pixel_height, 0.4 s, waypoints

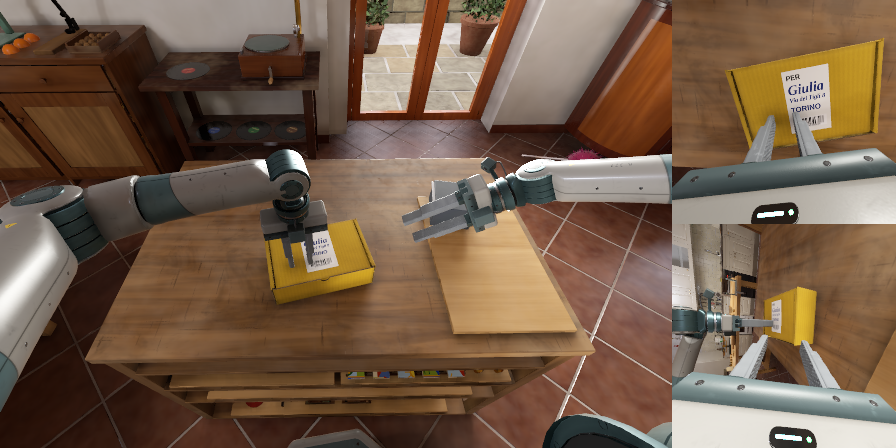R 175 524 445, -87 50 -4, 50 87 2, 60. L -85 603 414, 0 100 1, 98 0 22, 33. Base. Head -9 49. Camera 688, 0 75 66, 100 0 0

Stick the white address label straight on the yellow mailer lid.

R412227163500500500500 L295253116502501501527 B500500500 E500500
